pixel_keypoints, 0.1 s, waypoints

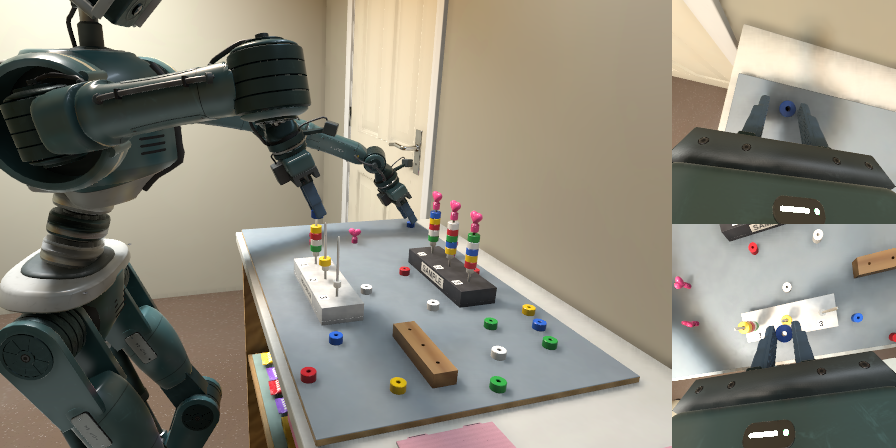R -36 -30 938, 38 83 41, 30 31 -90, 22. L 213 -23 1432, 52 74 43, 31 31 -90, 40. Base. Camera 460, 2 -95 -31

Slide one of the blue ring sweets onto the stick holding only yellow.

R461393505483473501488480507 L552440500576492500567483500 B500500500
